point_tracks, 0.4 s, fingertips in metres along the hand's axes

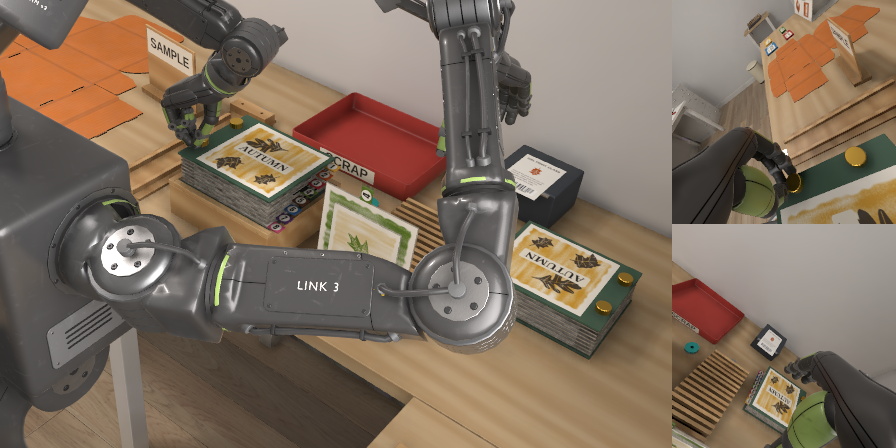R 163 -118 1026, -8 78 62, 60 -46 65, 96, tips 15 -12 123, 21 106 124, 4 106 125, -13 107 122, -28 104 102. L -218 -135 1310, -9 78 62, 87 36 -33, 0, tips 7 -43 122, 24 -59 126, 6 -55 124, -10 -43 56, -22 -42 51. Base. Camera 1632, 7 -78 -62
0: (486.3, 37.4, 0.951)
1: (443.1, 145.8, 0.988)
2: (489.9, 109.4, 1.064)
3 thumb: (0.015, -0.012, 0.123)
4 index: (0.021, 0.106, 0.124)
5 middle: (0.004, 0.106, 0.125)
6 ring: (-0.013, 0.107, 0.122)
7 little: (-0.028, 0.104, 0.102)
10: (194.6, 68.8, 1.236)
11: (201.2, 139.2, 1.307)
12: (190.8, 135.1, 1.314)
13 thumb: (0.007, -0.043, 0.122)
14 index: (0.024, -0.059, 0.126)
15 middle: (0.006, -0.055, 0.124)
16 ring: (-0.010, -0.043, 0.056)
17 little: (-0.022, -0.042, 0.051)
base: (0.000, 0.000, 0.000)

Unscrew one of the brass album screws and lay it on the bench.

0: (486.5, 37.5, 0.951)
1: (443.2, 145.8, 0.988)
2: (490.0, 109.3, 1.064)
10: (197.1, 68.1, 1.240)
11: (209.7, 141.4, 1.305)
12: (189.2, 132.3, 1.321)
13 thumb: (0.015, -0.027, 0.124)
14 index: (0.024, -0.067, 0.125)
15 middle: (0.006, -0.067, 0.125)
16 ring: (-0.010, -0.040, 0.062)
17 little: (-0.021, -0.039, 0.056)
